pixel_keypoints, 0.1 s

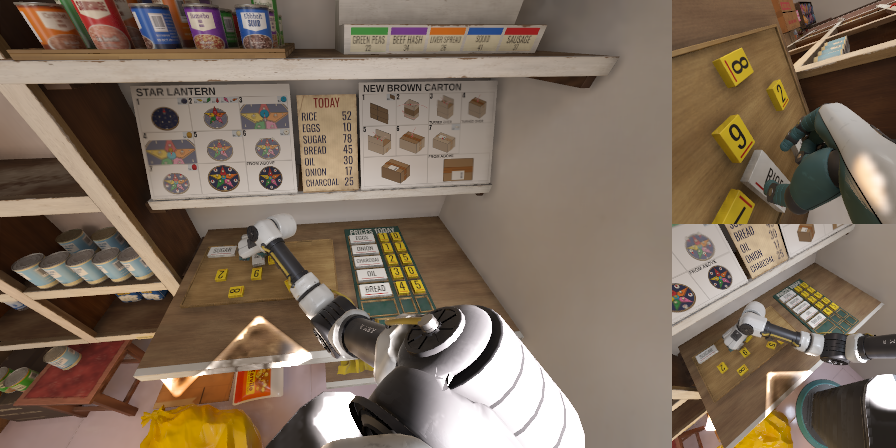R -287 116 796, -16 39 91, -95 18 -25, 23, tips 15 21 124, 15 73 125, 7 43 74, -10 40 66, -21 39 60. Base. Head -45 40. Camera 660, 0 -76 -65

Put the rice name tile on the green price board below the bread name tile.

R412530508427543508412548505t500497500i500503500m500500499r500500500l500500500 B500500500
